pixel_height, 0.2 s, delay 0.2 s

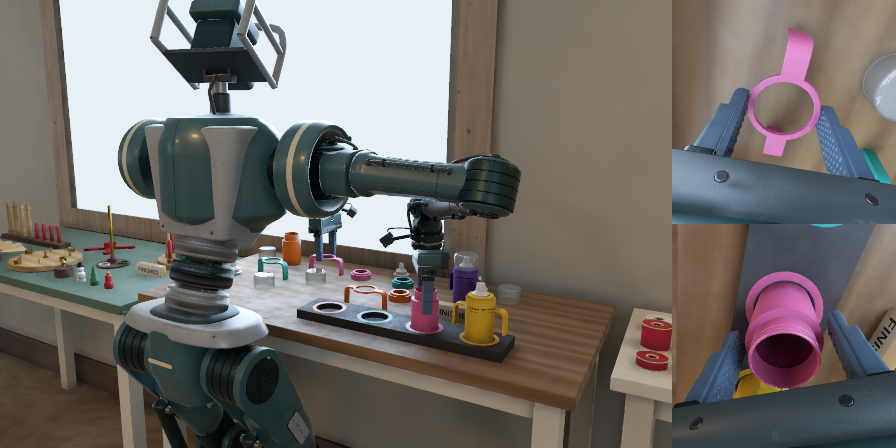R 189 406 1188, 0 100 0, 3 0 100, 70. L -30 427 1681, 2 100 1, -53 2 -85, 58. Base. Camera 483, 0 19 98, 100 0 0

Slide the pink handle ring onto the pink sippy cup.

R423275128500499498468 L319241099500500500494 B500500500
